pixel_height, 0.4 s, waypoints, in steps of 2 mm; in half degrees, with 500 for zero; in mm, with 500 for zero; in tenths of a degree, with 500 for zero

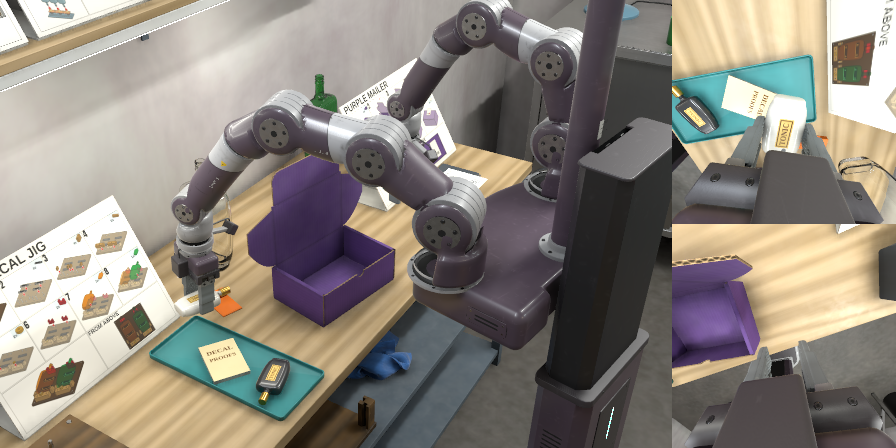R 144 922 1596, 0 100 1, 68 0 73, 41. L -283 974 1271, -6 100 2, -60 -5 80, 54. Base. Camera 1882, 0 53 85, 100 1 0

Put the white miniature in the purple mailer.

R401192480500500500500 L244290457496573498490 B500500500
